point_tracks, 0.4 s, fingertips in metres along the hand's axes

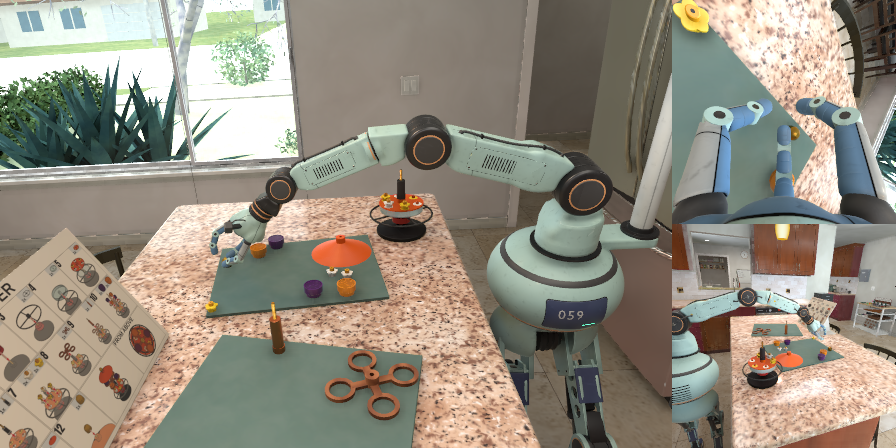R -285 81 1270, -63 69 35, -36 -66 66, 33, tips 0 -24 146, 21 12 147, -21 12 146. Base. Camera 1590, -6 -91 -42
0: (250.5, 222.2, 1.229)
1: (225.7, 262.0, 1.253)
2: (221.3, 247.5, 1.288)
3 thumb: (0.000, -0.024, 0.146)
4 index: (0.021, 0.012, 0.147)
5 middle: (-0.021, 0.012, 0.146)
base: (0.000, 0.000, 0.000)

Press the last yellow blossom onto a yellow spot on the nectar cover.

0: (250.6, 222.2, 1.229)
1: (225.8, 262.0, 1.253)
2: (221.4, 247.5, 1.288)
4 index: (0.021, 0.012, 0.146)
5 middle: (-0.022, 0.013, 0.146)
base: (0.101, -0.012, -0.001)
